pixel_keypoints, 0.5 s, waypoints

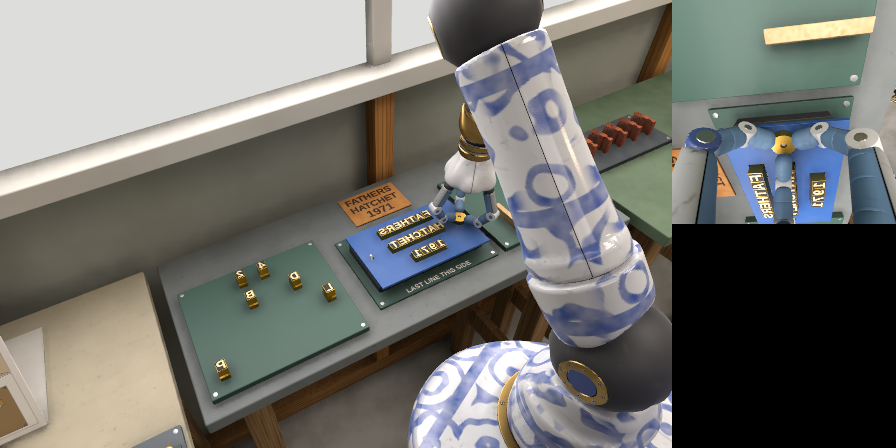R 231 -9 907, -2 74 67, -15 66 -74, 20, tips 0 -18 131, 15 9 132, -16 8 131. Base. Camera 665, -6 -72 -69

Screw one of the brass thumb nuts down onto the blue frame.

R633413498620480500621504495t500499500i502501500m498501500 B500500500
